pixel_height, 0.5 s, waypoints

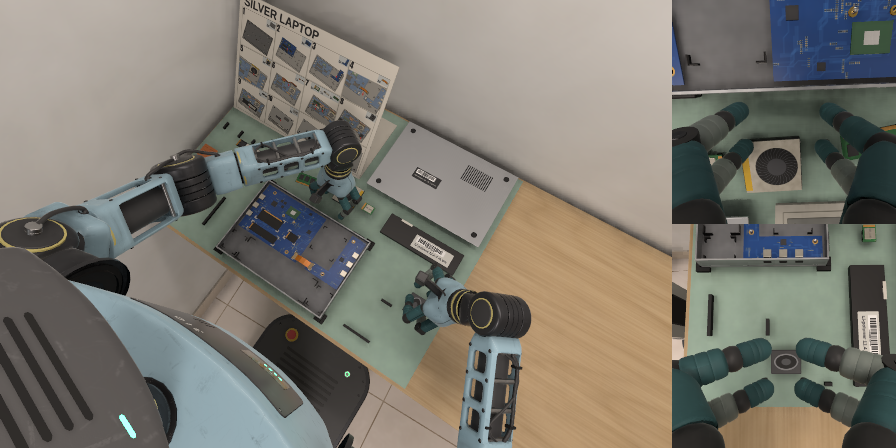R 122 800 127, -42 86 28, 56 0 83, 16, tips 19 -16 109, 19 16 109, -19 16 109, -19 -16 109. L -51 890 373, -12 98 -17, -80 0 59, 58, tips 19 37 131, 19 -37 131, -19 -36 131, -19 37 131. Base. Camera 916, -5 94 33, 100 5 0

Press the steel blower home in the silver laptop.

R415294115500500500499t500500500i500500500m500500500r500500500 L332199042500500501501t500500500i500499500m500498501r500500500 B500500500
